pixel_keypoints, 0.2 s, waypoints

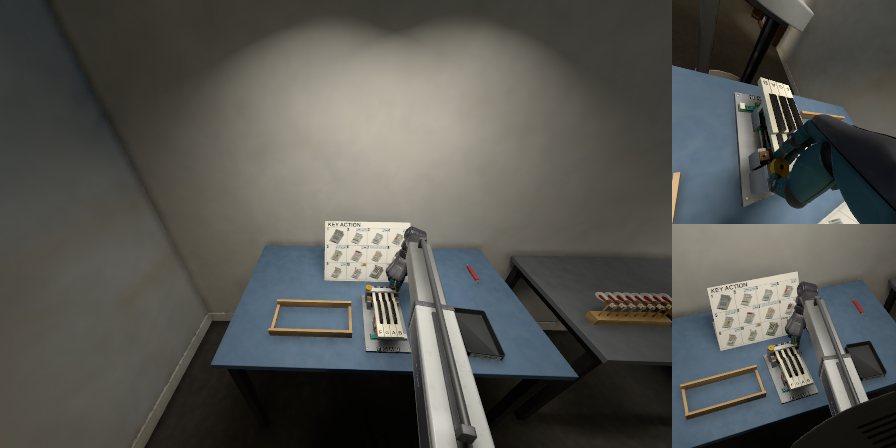R 264 267 957, 5 80 60, -70 46 -55, 19, tips 15 29 122, 24 62 123, 6 64 123, -8 29 64, -17 31 57. Base. Camera 872, 0 -83 -56

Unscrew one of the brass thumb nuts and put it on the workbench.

R573562464571589461567594471t501514495i498493498m500491496r499501499l501500501 B500500500
